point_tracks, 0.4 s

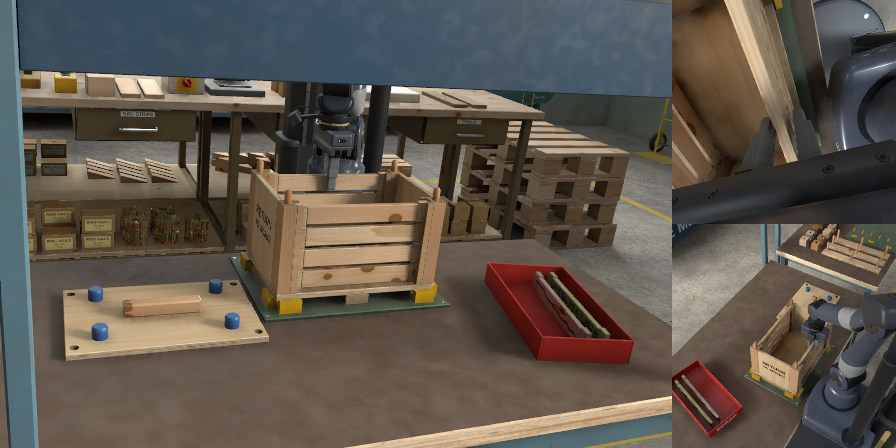R -17 -92 1560, -9 94 34, -35 -35 87, 22. Base. Camera 635, 10 -93 -34
0: (332.4, 127.3, 1.519)
1: (330.6, 183.9, 1.542)
2: (324.0, 178.1, 1.578)
base: (0.000, 0.000, 0.000)

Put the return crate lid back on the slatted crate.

0: (333.5, 113.2, 1.509)
1: (332.2, 170.9, 1.529)
2: (324.5, 164.6, 1.570)
